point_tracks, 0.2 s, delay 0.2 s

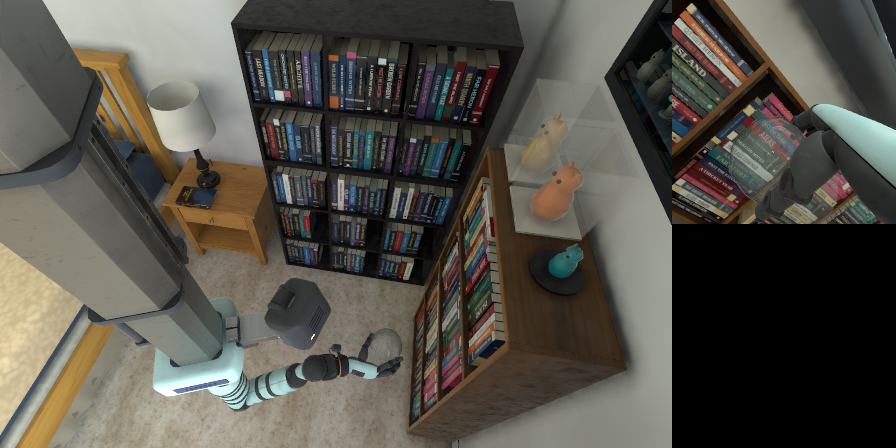R 158 403 1162, 68 -43 60, 72 56 -42, 96, tips 15 -12 123, 26 104 125, 5 101 126, -15 98 122, -38 96 106. Base. Camera 2062, -1 -59 -80
0: (360.4, 373.0, 1.091)
1: (370.4, 335.5, 1.187)
2: (398.3, 360.7, 1.138)
3: (0.015, -0.012, 0.123)
4: (0.026, 0.104, 0.125)
5: (0.005, 0.101, 0.126)
6: (-0.015, 0.098, 0.122)
7: (-0.038, 0.096, 0.106)
base: (0.000, 0.000, 0.000)

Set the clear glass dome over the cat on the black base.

0: (361.1, 369.2, 1.055)
1: (372.7, 332.0, 1.149)
2: (398.7, 355.3, 1.105)
3: (0.019, 0.022, 0.127)
4: (0.027, 0.092, 0.128)
5: (0.004, 0.094, 0.126)
6: (-0.017, 0.095, 0.123)
7: (-0.039, 0.097, 0.105)
